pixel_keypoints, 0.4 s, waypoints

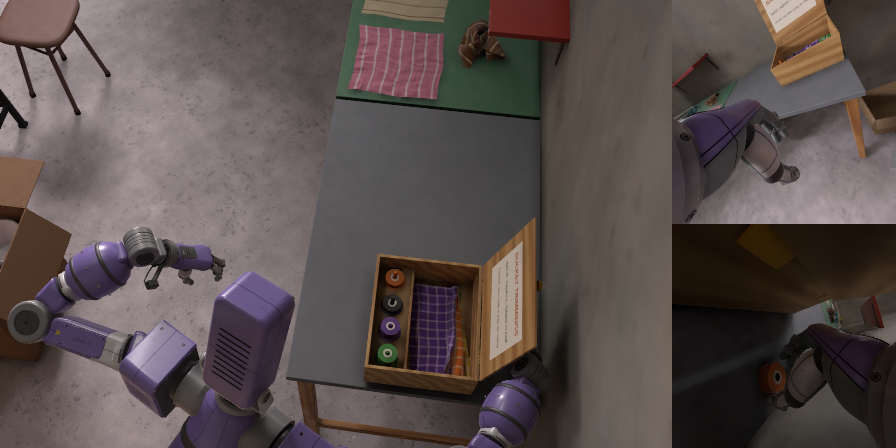R 469 315 1850, 42 28 86, -40 -80 45, 56, tips 15 11 124, 24 82 125, 6 83 125, -10 41 66. L -329 133 1802, 1 49 87, -96 25 -13, 49, tips 15 -14 124, 24 -79 126, 6 -79 125, -10 -40 66. Base. Camera 2583, -1 -49 -87

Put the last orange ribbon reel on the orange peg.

R671675507689706506673667506t500500500i500500500m500500500r500500500 L359546500353585500382572500t500500500i500500500m500500500r500500500 B500500500
